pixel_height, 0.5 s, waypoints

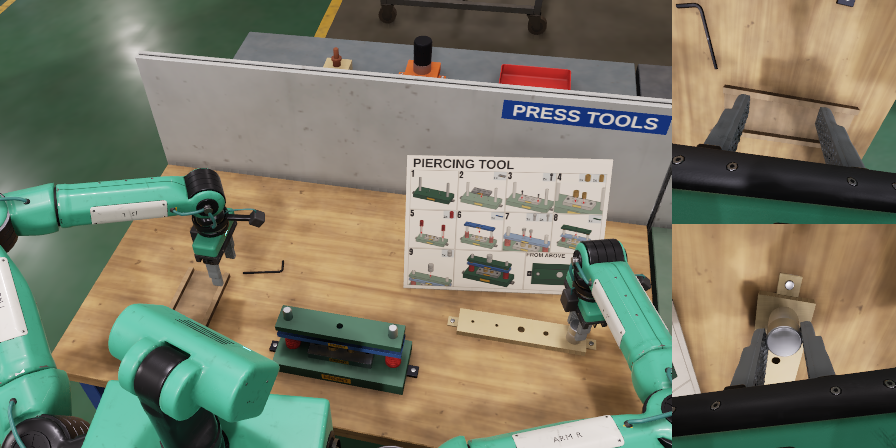R 417 1176 811, 0 100 0, 10 0 -99, 31. L -294 1070 916, 0 100 0, -24 0 -97, 64. Base. Camera 1231, -4 72 69, 100 6 0

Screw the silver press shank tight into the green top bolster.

R575319079500498500469 L223266160 B500500500
